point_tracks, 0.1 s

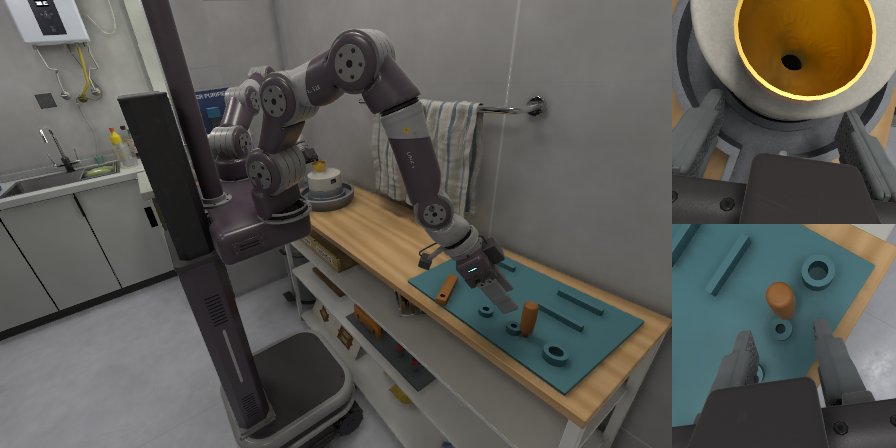R 319 136 604, 66 73 16, -31 46 -84, 46. L -91 -202 1381, 44 89 -5, -78 36 -52, 91. Base. Camera 529, -11 -89 -45
0: (466.3, 249.0, 0.586)
1: (501.9, 284.1, 0.632)
2: (506.6, 306.7, 0.577)
10: (301.7, 151.7, 1.387)
11: (303.2, 179.9, 1.352)
12: (324.1, 172.7, 1.410)
base: (0.000, 0.000, 0.000)

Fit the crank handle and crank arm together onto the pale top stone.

0: (467.7, 250.0, 0.586)
1: (503.2, 285.0, 0.632)
2: (508.0, 307.7, 0.577)
10: (301.6, 151.7, 1.388)
11: (303.2, 179.9, 1.353)
12: (324.1, 172.7, 1.410)
